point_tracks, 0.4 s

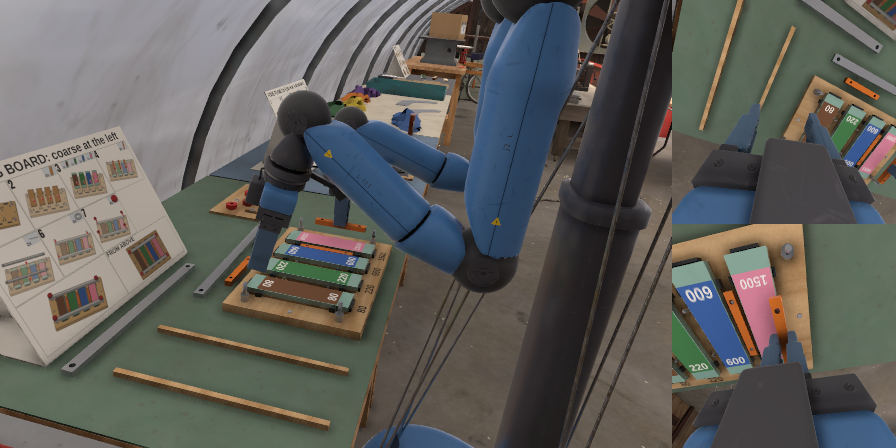R 12 -11 1207, -9 92 39, 24 -36 90, 13. L -117 41 816, -33 85 42, -2 -45 89, 66. Base. Camera 530, 9 -92 -38
0: (345.0, 168.9, 1.160)
1: (338.5, 220.8, 1.193)
2: (341.7, 215.8, 1.222)
10: (282.2, 182.1, 0.766)
11: (263.4, 236.4, 0.854)
12: (257.2, 263.3, 0.778)
base: (0.000, 0.000, 0.000)

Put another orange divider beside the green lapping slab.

0: (327.7, 183.2, 1.059)
1: (321.7, 238.6, 1.095)
2: (324.2, 235.1, 1.113)
10: (282.0, 181.9, 0.766)
11: (263.2, 236.3, 0.854)
12: (257.0, 263.2, 0.778)
